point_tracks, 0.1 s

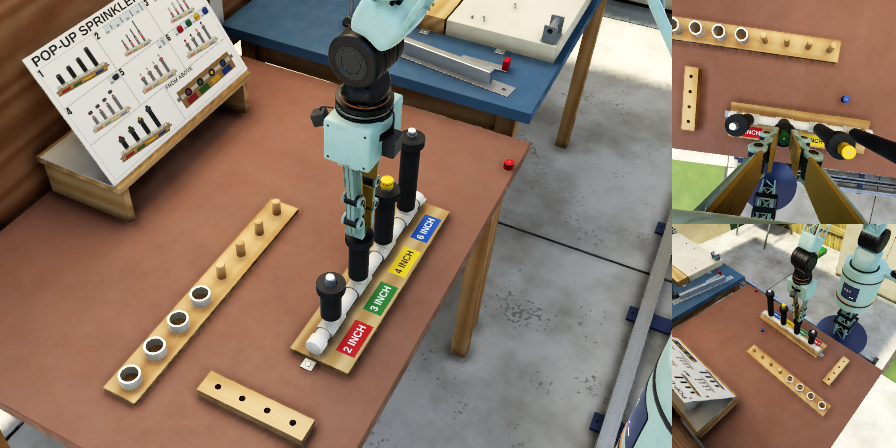R 42 -7 1332, -1 72 69, 47 -61 64, 21. Camera 1109, 0 -72 -69
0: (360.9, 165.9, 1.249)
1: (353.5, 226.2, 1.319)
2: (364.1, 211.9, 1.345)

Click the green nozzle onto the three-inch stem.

0: (361.4, 166.8, 1.250)
1: (355.3, 225.3, 1.324)
2: (363.4, 214.4, 1.344)
